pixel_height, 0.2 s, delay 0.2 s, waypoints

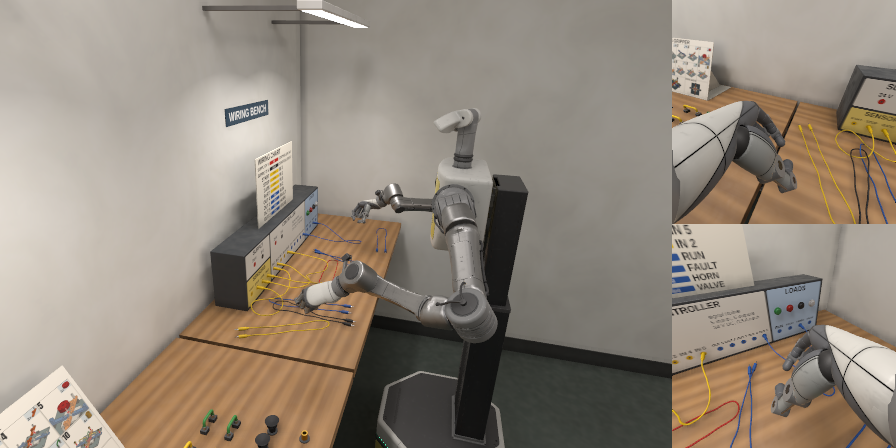R 117 757 1934, -49 80 -34, -57 0 82, 12, tips 16 31 123, 18 71 124, 7 47 80, -11 43 71. L -66 748 1170, -21 80 56, 94 0 35, 12, tips 16 -31 122, 18 -71 123, 7 -47 80, -11 -43 71. Base. Camera 932, 1 37 93, 100 -2 0

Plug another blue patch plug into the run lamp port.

R339229137501547500501t500500500i500500500m500500499r500500500 L309303184500498499501t501500500i501500500m500500500r500500500 B500500500
